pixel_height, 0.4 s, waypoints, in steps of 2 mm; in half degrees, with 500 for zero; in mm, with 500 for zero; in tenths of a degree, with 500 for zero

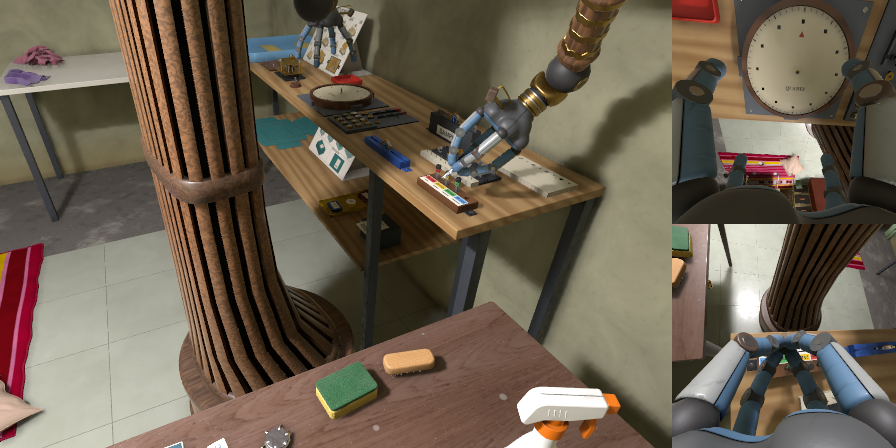R 286 434 912, -69 72 -4, 23 27 93, 9, tips 0 -14 179, 14 0 179, 0 15 179, -15 0 179. L -38 374 1722, 0 100 0, 96 0 -27, 195, tips 0 110 179, 110 0 179, 0 -110 179, -110 0 179. Base. Camera 1447, 0 55 84, 100 0 0

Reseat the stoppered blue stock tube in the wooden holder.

R477177487503500463491t500506497i493500497m501490495r506499497 L325055536500500500500 B500500500
